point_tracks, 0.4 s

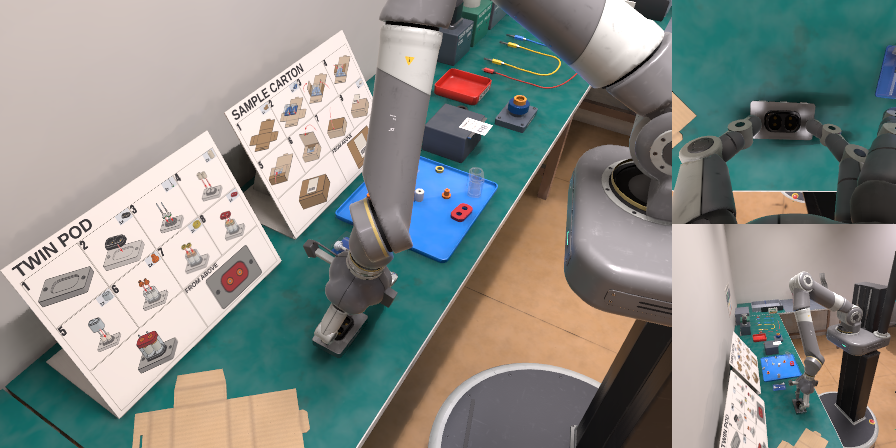R 11 165 1045, -19 59 78, 54 -60 59, 61, tips 0 -43 176, 30 125 157, 0 41 178, -30 125 157. Camera 880, -1 -73 -68
0: (355.9, 281.8, 0.951)
1: (328.6, 332.7, 1.022)
2: (353.0, 300.9, 1.069)
3: (0.000, -0.043, 0.176)
4: (0.030, 0.125, 0.157)
5: (0.000, 0.041, 0.178)
6: (-0.030, 0.125, 0.157)

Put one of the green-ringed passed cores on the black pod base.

0: (356.5, 272.3, 0.936)
1: (328.9, 324.5, 1.006)
2: (353.4, 292.9, 1.053)
4: (0.030, 0.124, 0.158)
6: (-0.030, 0.124, 0.158)
